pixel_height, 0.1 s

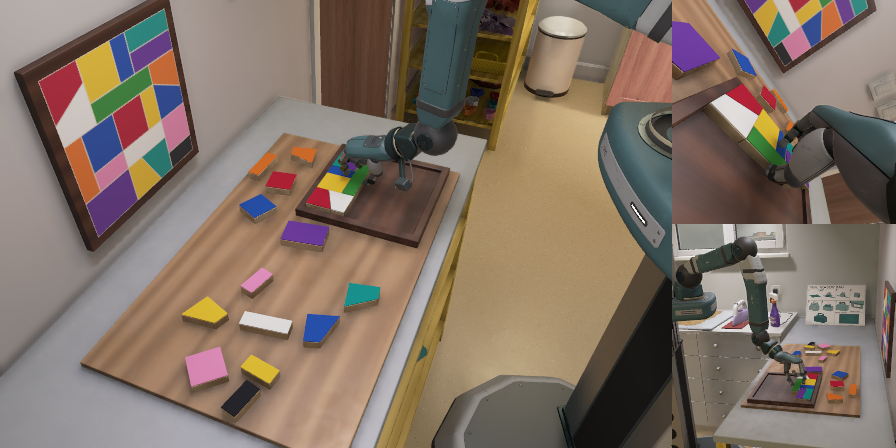R 46 695 938, -12 94 33, -87 -26 41, 19, tips 15 23 124, 16 71 126, 6 43 74. Base. Camera 746, 0 66 75, 100 0 0

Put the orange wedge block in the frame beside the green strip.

R357172059500500500499t500501500i500500500m500500500 B500500500
